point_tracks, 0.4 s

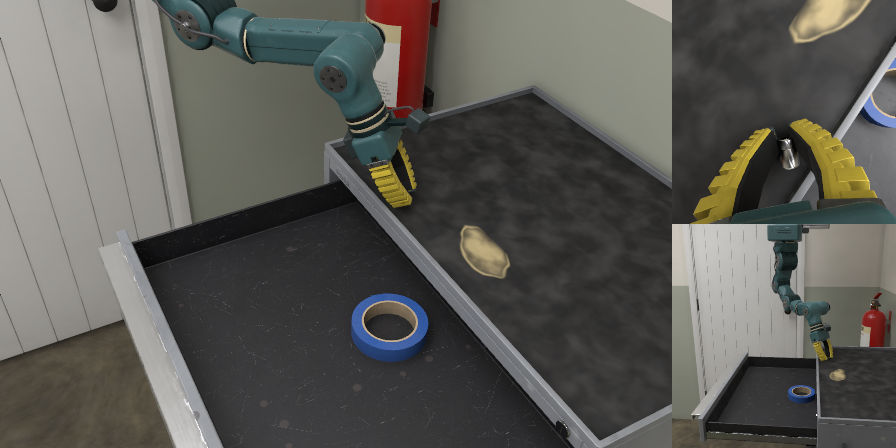R 109 -44 1146, 42 77 48, -27 61 -74, 14. Base. Camera 812, 0 -77 -64
0: (373.9, 131.7, 1.087)
1: (406.0, 188.7, 1.158)
2: (401.8, 201.2, 1.133)
base: (0.000, 0.000, 0.000)

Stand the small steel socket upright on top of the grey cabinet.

0: (374.3, 130.6, 1.088)
1: (406.0, 188.5, 1.157)
2: (402.4, 199.2, 1.135)
